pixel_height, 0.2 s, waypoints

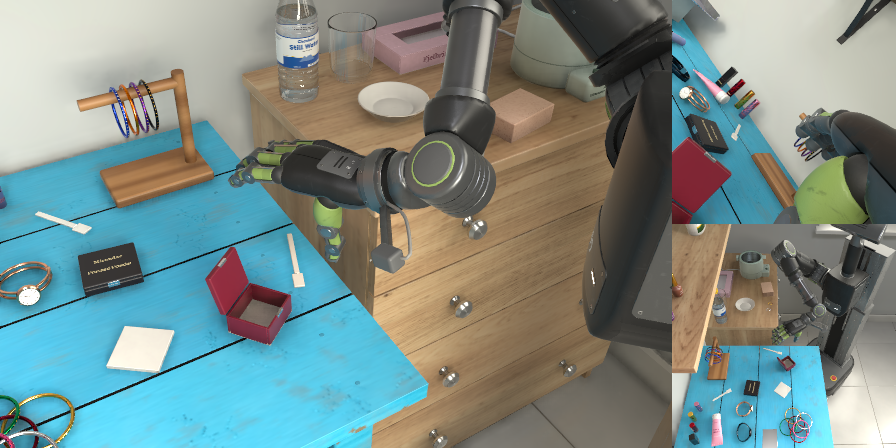R -55 481 598, -38 88 27, -79 -47 41, 83, tips 16 -18 107, 25 115 100, 7 117 105, -12 117 100, -32 109 81. Camera 614, 0 64 77, 100 0 0

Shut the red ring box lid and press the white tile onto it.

R284243114504503507500t500500500i500501500m500500500r500500500l500501499
